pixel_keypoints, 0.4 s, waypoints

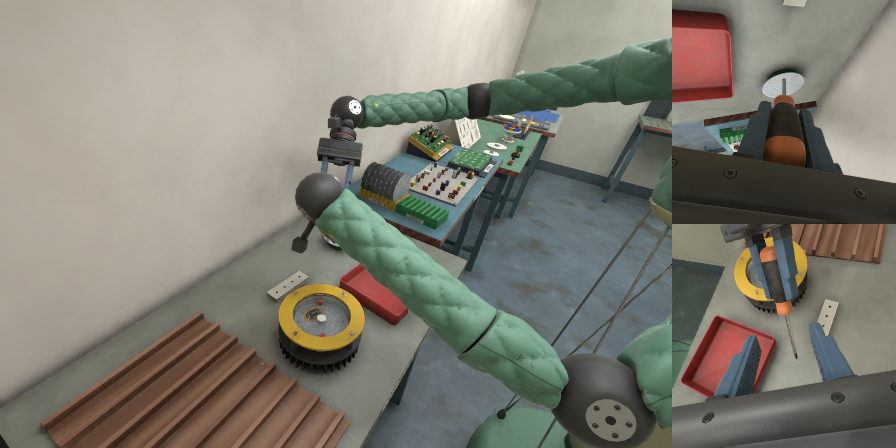R -5 -92 879, -16 96 -22, -99 -15 6, 50. L -25 11 829, 2 29 96, -71 -67 22, 27. Base. Camera 658, 9 -84 -53

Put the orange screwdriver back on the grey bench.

R503392495 L486481499489499497489511502
